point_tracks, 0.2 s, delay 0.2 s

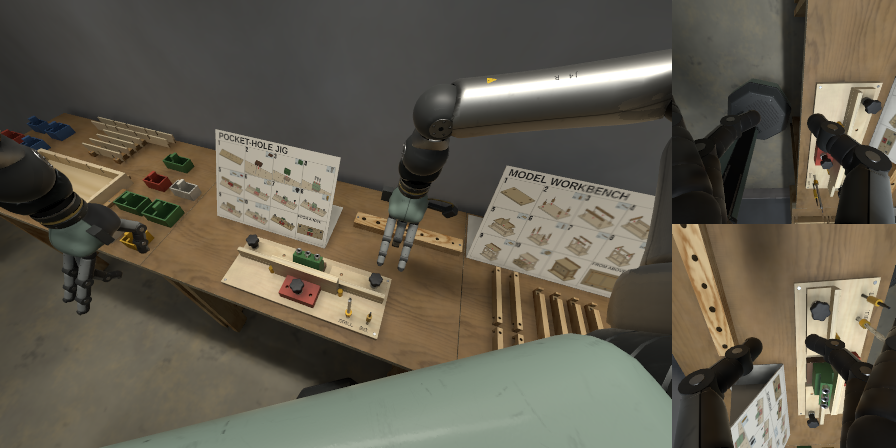R 153 19 628, 0 60 80, -33 75 -57, 41, tips 0 -30 145, 23 100 132, 0 28 147, -23 103 129. L -419 73 519, 0 59 80, 42 -73 54, 44, tips 0 32 145, 23 -100 132, 0 -30 146, -23 -103 129. Base. Head -12 53. Camera 733, 0 -60 -80
0: (408.8, 196.9, 0.533)
1: (400.0, 221.3, 0.646)
2: (395.3, 240.4, 0.611)
3: (0.000, -0.030, 0.145)
4: (0.023, 0.100, 0.132)
5: (0.000, 0.028, 0.147)
6: (-0.023, 0.103, 0.129)
10: (80.0, 223.7, 0.422)
11: (140.5, 246.5, 0.536)
12: (113.1, 272.2, 0.501)
13: (0.000, 0.032, 0.145)
14: (0.023, -0.100, 0.132)
15: (0.000, -0.030, 0.146)
16: (-0.023, -0.103, 0.129)
base: (0.000, 0.000, 0.000)
head: (-0.205, 0.918)

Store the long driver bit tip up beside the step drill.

done
